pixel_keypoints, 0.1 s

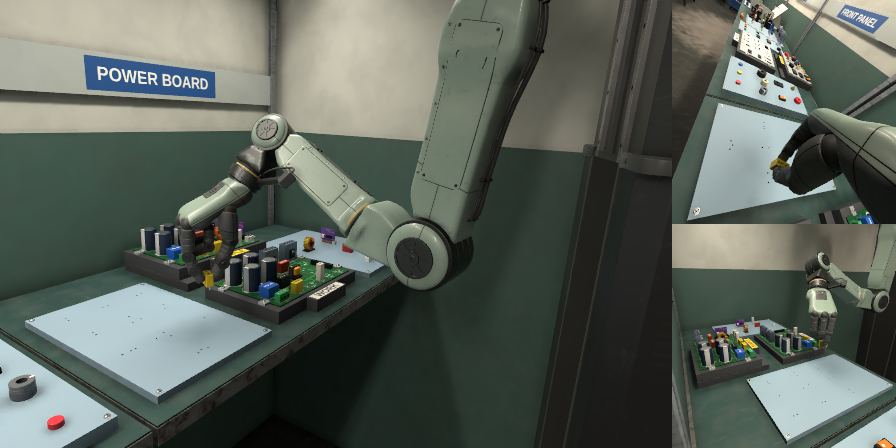R -222 83 767, -5 97 24, -90 6 -43, 0, tips 20 44 148, 22 71 150, 8 53 77, -13 51 69. Camera 370, 4 -97 -24

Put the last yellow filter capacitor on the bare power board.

R392460530398558527387559531t502516494i503484494m500501499r500500500
